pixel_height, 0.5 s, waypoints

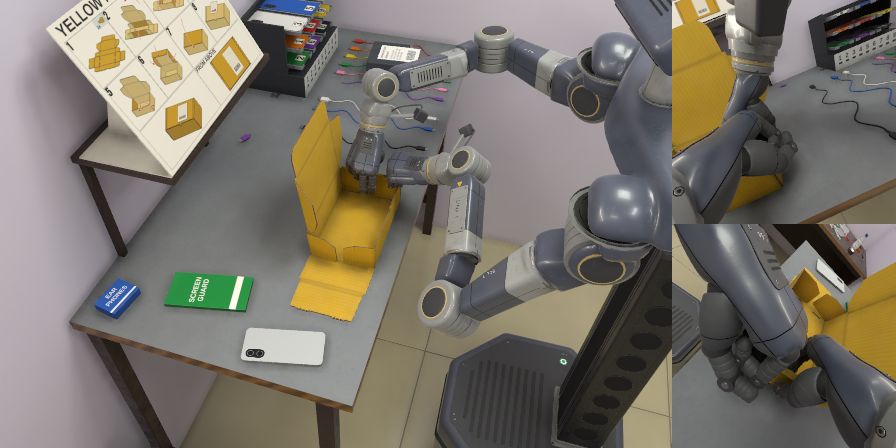R 65 970 1049, 2 99 15, -32 15 -94, 6, tips 15 39 124, 22 59 124, 7 59 123, -10 43 53, -22 41 51. L 129 956 1055, -15 90 42, 90 29 -31, 0, tips 35 -65 102, 20 -42 63, 6 -40 64, -10 -38 58, -22 -38 55. Base. Camera 1005, -1 73 69, 100 2 0

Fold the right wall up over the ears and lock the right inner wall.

R370186026500501496494t503527487i499493497m499493497r500500503l501499502 L397178046501499499500t500500500i500500501m500501505r499500502l500500501 B501500500
